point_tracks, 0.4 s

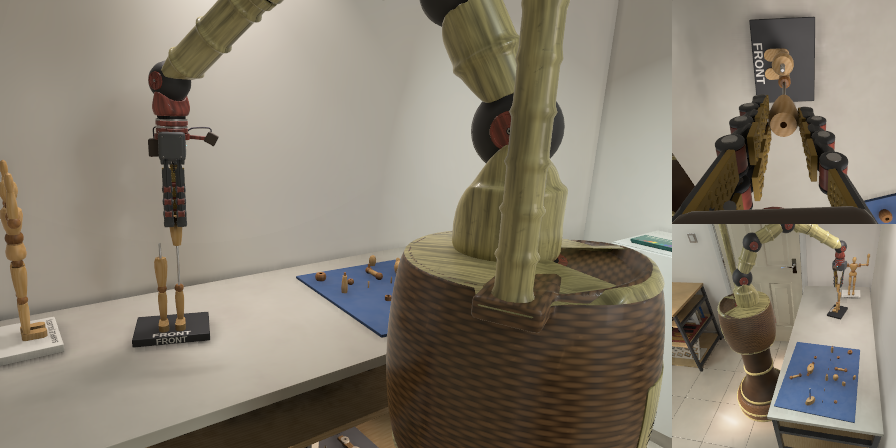R -344 -18 1082, -3 97 23, -27 -23 94, 25. Base. Camera 1341, 3 -97 -24
0: (172.3, 158.6, 1.054)
1: (174.3, 216.9, 1.061)
2: (174.9, 212.4, 1.103)
base: (0.000, 0.000, 0.000)

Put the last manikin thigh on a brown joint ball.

0: (173.7, 191.9, 1.072)
1: (175.8, 247.4, 1.090)
2: (176.1, 244.9, 1.109)
